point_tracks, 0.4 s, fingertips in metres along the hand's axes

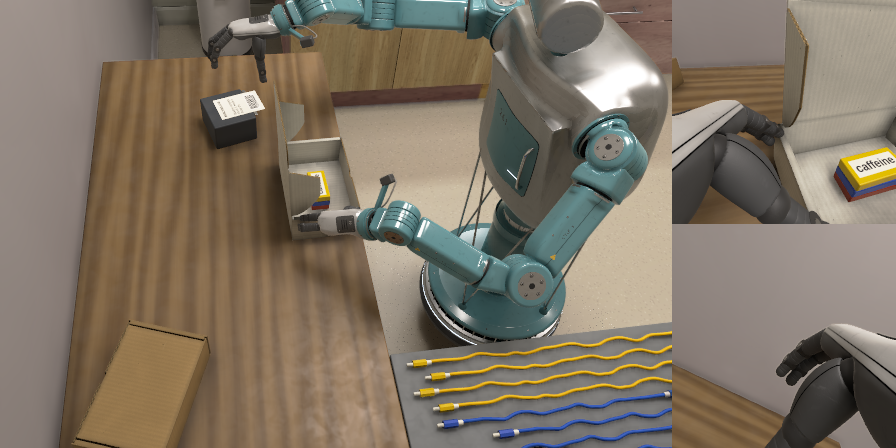R -226 -334 1341, -47 73 49, -87 -30 -39, 93, tips 11 -28 115, 21 79 125, 4 80 126. L -15 -16 1383, -17 -8 98, 97 -16 16, 96, tips 20 13 122, 21 -106 124, 4 -107 125. Base. Camera 1940, 6 -62 -79
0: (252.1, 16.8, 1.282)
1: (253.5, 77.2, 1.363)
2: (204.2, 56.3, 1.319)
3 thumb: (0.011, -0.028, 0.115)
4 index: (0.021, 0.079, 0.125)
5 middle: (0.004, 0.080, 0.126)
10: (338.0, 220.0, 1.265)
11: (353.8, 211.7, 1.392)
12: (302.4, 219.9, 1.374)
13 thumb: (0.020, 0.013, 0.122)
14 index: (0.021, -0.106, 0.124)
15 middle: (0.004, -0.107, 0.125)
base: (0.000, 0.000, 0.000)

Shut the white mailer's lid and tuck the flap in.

0: (255.0, 47.4, 1.218)
1: (258.0, 108.9, 1.299)
2: (205.9, 89.5, 1.257)
3 thumb: (0.010, -0.030, 0.114)
5 middle: (0.004, 0.079, 0.126)
10: (336.9, 224.1, 1.280)
11: (352.5, 216.6, 1.406)
12: (304.3, 224.1, 1.390)
13 thumb: (0.003, 0.006, 0.122)
14 index: (0.018, -0.097, 0.127)
